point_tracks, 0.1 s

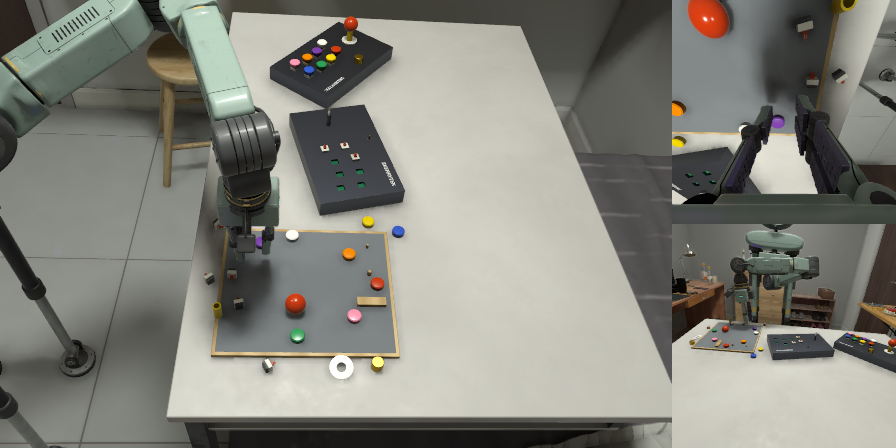R -130 32 924, -7 52 85, -100 -1 -8, 27. Camera 789, 7 -65 -76
0: (248.0, 200.7, 0.822)
1: (267.1, 243.2, 0.926)
2: (237.3, 242.9, 0.922)

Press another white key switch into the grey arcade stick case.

0: (228.3, 221.0, 0.800)
1: (250.0, 261.1, 0.905)
2: (219.5, 259.9, 0.902)
